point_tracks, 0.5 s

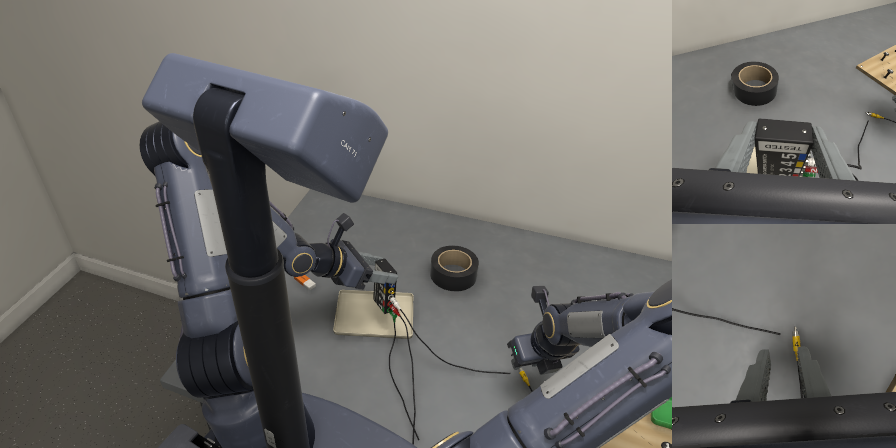R 375 272 1150, -4 48 87, 98 -14 13, 28. L 101 97 1236, 81 17 56, 41 50 -76, 55. Base. Camera 1030, -5 -78 -63
0: (546.8, 342.2, 1.045)
1: (513.4, 362.7, 1.147)
2: (536.1, 358.6, 1.153)
10: (337.0, 260.8, 1.169)
11: (391.3, 278.7, 1.208)
12: (374.6, 258.9, 1.264)
base: (0.000, 0.000, 0.000)

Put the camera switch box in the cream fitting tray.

0: (553.3, 352.0, 1.055)
1: (520.5, 371.2, 1.157)
2: (543.1, 367.0, 1.163)
10: (336.9, 260.7, 1.169)
11: (390.1, 277.2, 1.212)
12: (375.6, 260.1, 1.261)
